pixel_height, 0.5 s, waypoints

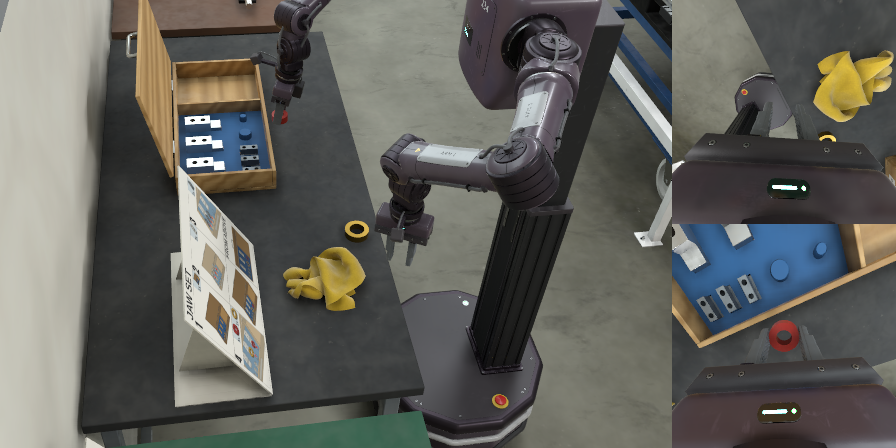R -93 1237 1683, -17 98 3, 17 0 99, 40. L 189 1201 1148, 0 100 0, -93 1 36, 32. Base. Camera 1348, 3 70 72, 100 -5 0

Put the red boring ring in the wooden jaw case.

R243097099500522500490 L399255147500500500500 B500500500
